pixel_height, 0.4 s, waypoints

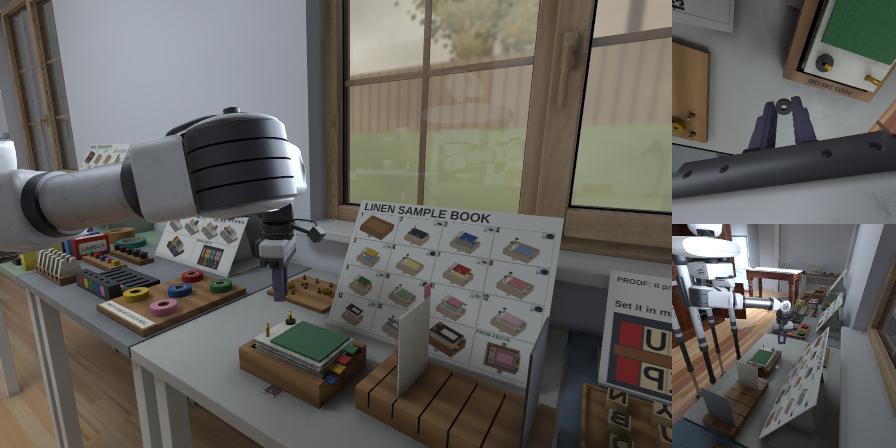R -117 296 701, 0 100 1, -10 1 -99, 19. Base. Camera 392, 0 21 98, 100 1 0

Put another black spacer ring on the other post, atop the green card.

R275303102500535500495 B500500500
